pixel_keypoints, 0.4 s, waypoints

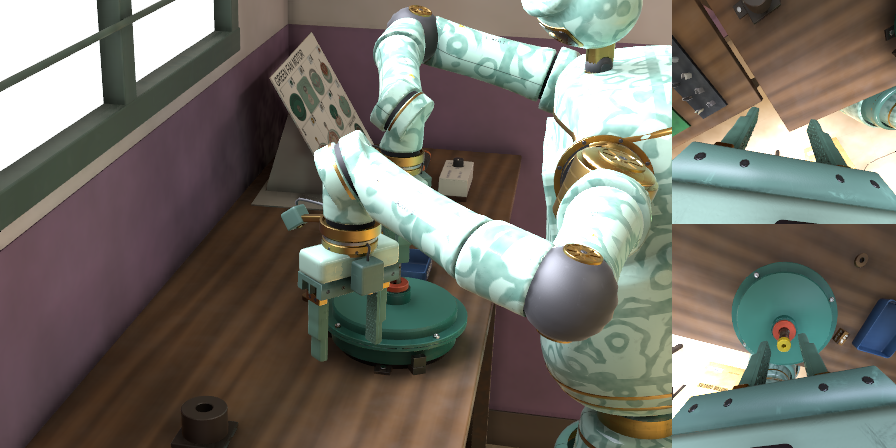R 88 36 1654, -2 93 36, -30 -35 89, 40. L 13 136 1313, -2 93 36, 81 -19 56, 68. Base. Camera 801, 1 -93 -37

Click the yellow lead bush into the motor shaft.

R571367532570490531563468532 L513531500
